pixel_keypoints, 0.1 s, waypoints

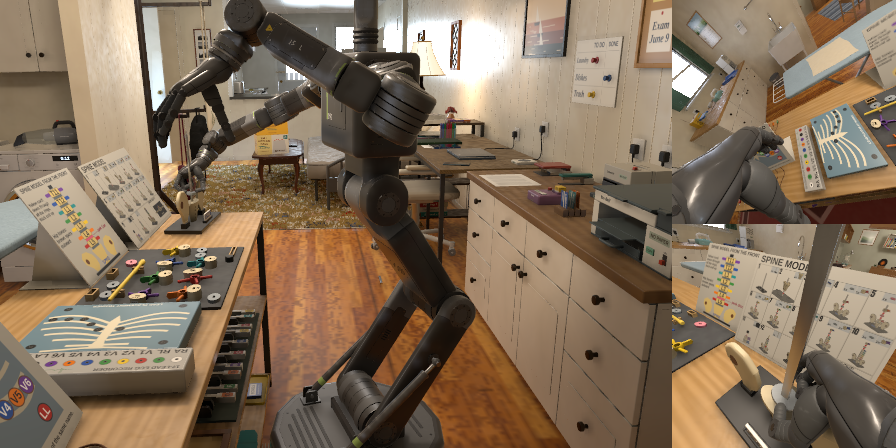R -509 -104 1955, 16 97 -20, -96 10 -27, 15, tips 18 26 107, 17 66 108, 6 45 64, -10 43 57, -22 41 52. L -247 -154 987, 3 97 26, 95 -11 30, 96, tips 15 12 123, 21 -106 124, 4 -106 125, -13 -107 122, -28 -104 102. Base. Camera 1297, -2 -96 -27

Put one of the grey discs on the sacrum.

R353417503360464502353465504t500503498i501494498m500500499r500500499l500501499 L355265499394367500327373500 B500500500
